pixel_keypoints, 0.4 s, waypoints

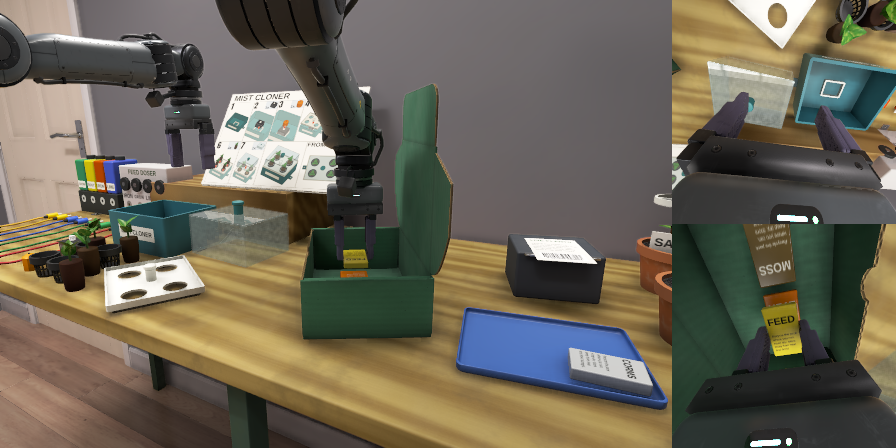R 34 50 730, 2 97 24, -100 2 -1, 43. L -320 -137 893, 2 97 24, -85 -12 52, 94. Base. Camera 294, -2 -97 -24

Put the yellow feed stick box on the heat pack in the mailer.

R518471509538566510498566509 L351324500340406500374409500 B500500500
